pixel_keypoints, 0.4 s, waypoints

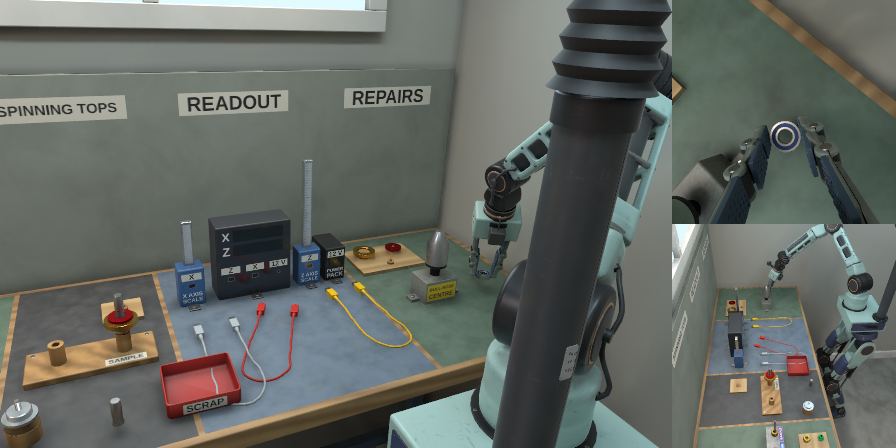R 349 102 1260, 3 71 70, 99 9 -14, 34. Base. Camera 621, 3 -92 -38

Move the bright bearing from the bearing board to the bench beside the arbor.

R653531510635580509654584510 B500500500
